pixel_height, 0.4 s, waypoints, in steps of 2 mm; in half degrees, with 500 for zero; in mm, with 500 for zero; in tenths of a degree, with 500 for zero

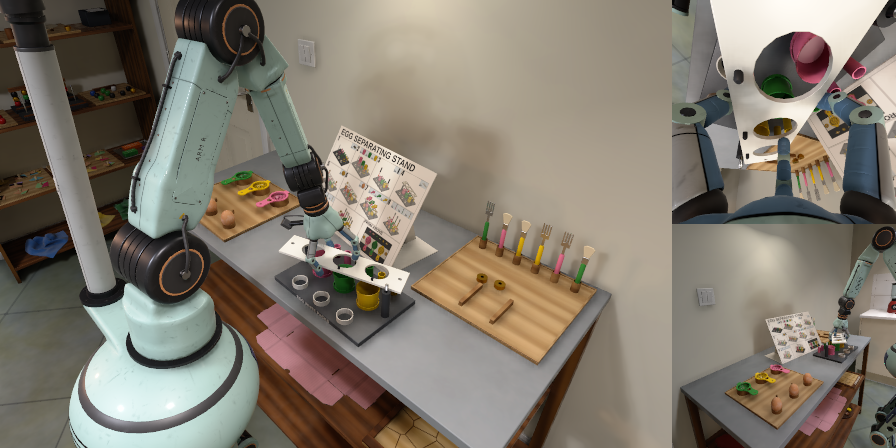R -19 666 856, 24 97 7, 64 -22 74, 85, tips 0 -57 146, 37 26 147, -43 25 148. Base. Camera 1596, -1 55 83, 100 2 0

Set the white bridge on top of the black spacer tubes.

R332257463501498495485t500510500i488484496m500500500 B500500500
